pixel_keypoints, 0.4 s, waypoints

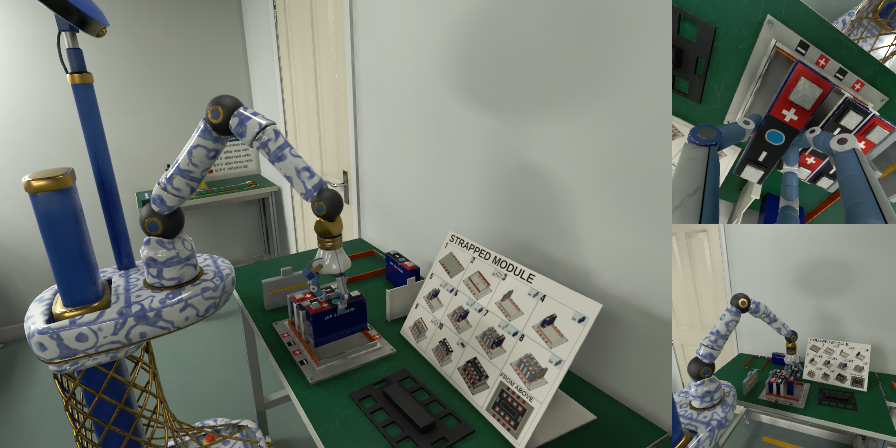R -3 193 1050, 7 95 32, -44 -26 86, 29, tips 0 -35 147, 7 14 141, -7 14 140. Base. Camera 665, -6 -94 -34

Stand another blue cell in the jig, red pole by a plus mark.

R494550509501621512495613500t500535484i491477489m508478490 B500500500
